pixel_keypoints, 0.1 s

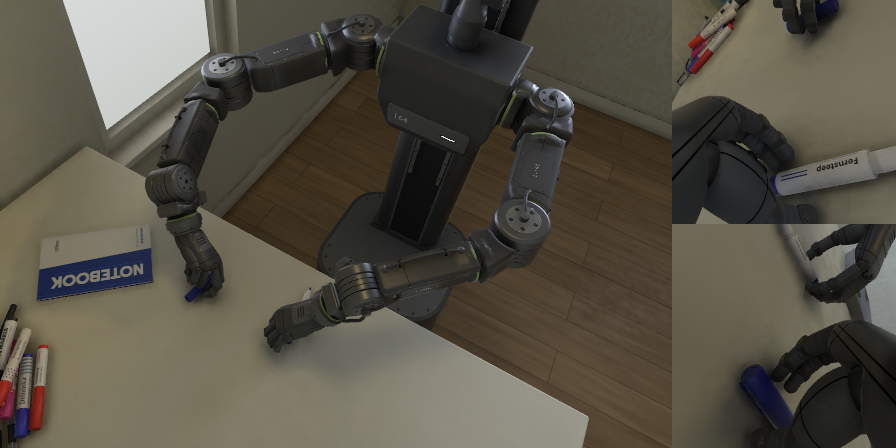R -262 117 993, -29 82 49, 82 48 -32, 37, tips 12 15 104, 20 64 105, 6 64 105, -8 34 55, -18 33 50. L -83 202 953, -13 61 78, 98 -1 17, 37, tips 12 -15 105, 17 -64 105, 3 -64 105, -11 -65 103, -23 -66 92. Camera 898, 10 -60 -79

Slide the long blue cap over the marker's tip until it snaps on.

R375513500353577501376601499t500501500i500500500m500501500r500500500l500500500 L459614500471659500437662499t500499500i500500500m500499500r500500500l500501500
